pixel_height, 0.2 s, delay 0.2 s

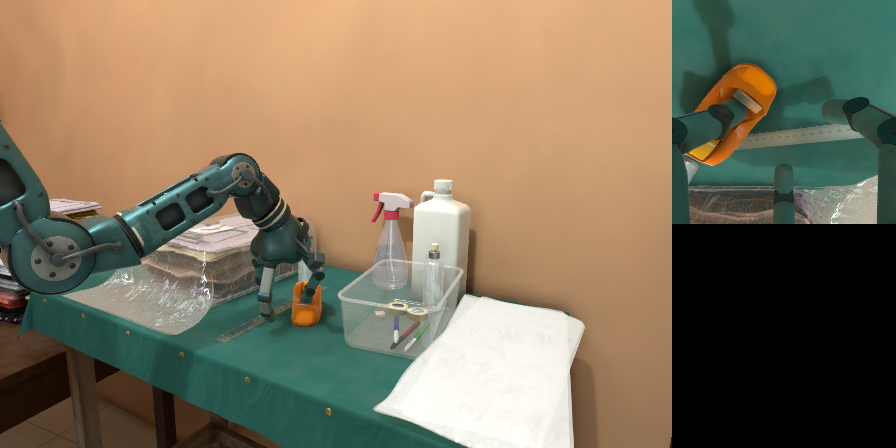R -95 305 811, -4 97 24, -97 1 -23, 70, tips 0 -43 153, 37 22 153, -38 22 152. Camera 351, 0 21 98, 100 0 0

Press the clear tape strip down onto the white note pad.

R280300045500500500501t500499499i500500500m500500500
